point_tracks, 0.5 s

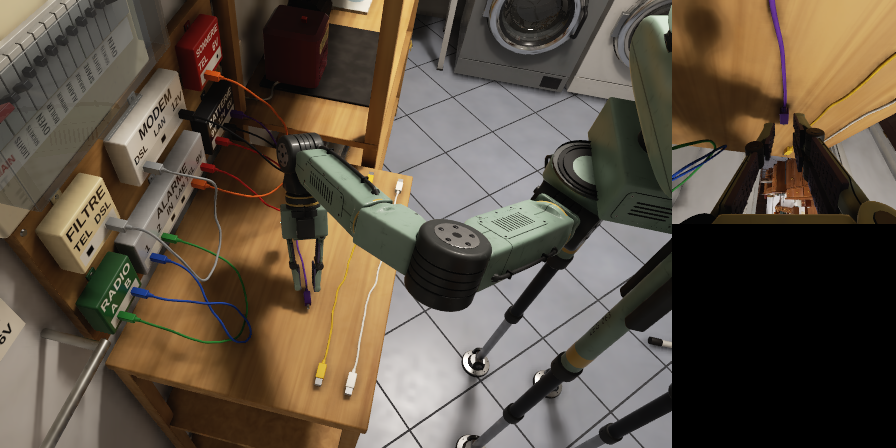R -57 107 954, 3 95 30, 99 -7 13, 23. Base. Camera 873, 6 -61 -79
0: (302.9, 219.2, 0.918)
1: (294.5, 279.4, 0.952)
2: (316.8, 277.6, 0.957)
base: (0.000, 0.000, 0.000)

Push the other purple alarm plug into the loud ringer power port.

0: (302.9, 227.2, 0.932)
1: (294.7, 286.2, 0.966)
2: (316.6, 284.3, 0.972)
